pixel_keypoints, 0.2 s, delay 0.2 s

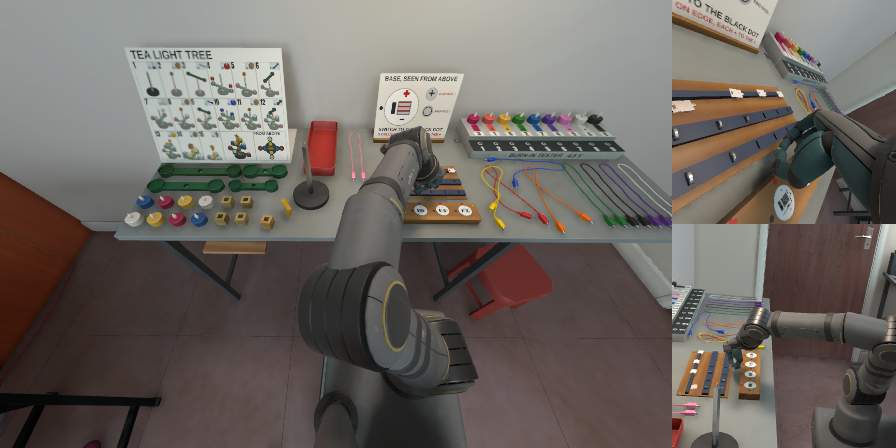R 231 -86 592, 4 54 84, 91 -37 19, 0, tips 15 32 90, 16 44 91, 6 38 53. Base. Camera 478, 0 -56 -83

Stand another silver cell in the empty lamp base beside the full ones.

R608413469588467474591458482t501503498i501496498m500500500 B500500500
